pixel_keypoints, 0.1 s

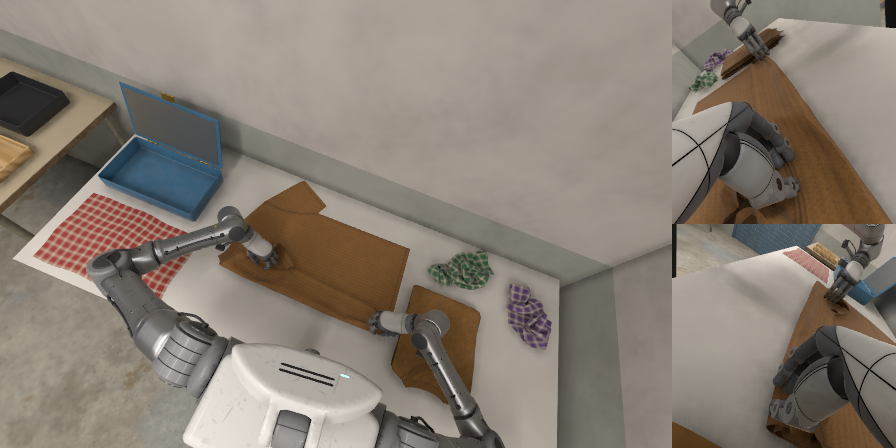R 154 384 1140, -20 52 83, -92 -40 3, 16, tips 16 35 134, 25 67 135, 6 67 135, -11 67 132. L -278 149 1200, -14 55 83, -93 -36 9, 20, tips 16 -33 135, 25 -68 136, 7 -69 135, -11 -69 131. Base. Camera 1982, 14 -47 -87

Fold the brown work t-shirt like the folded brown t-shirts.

R554642506549659505537651505t500500500i500500500m500500500r500499500 L426529507422549507433556506t500501500i500500500m500500500r500500500 B500500500
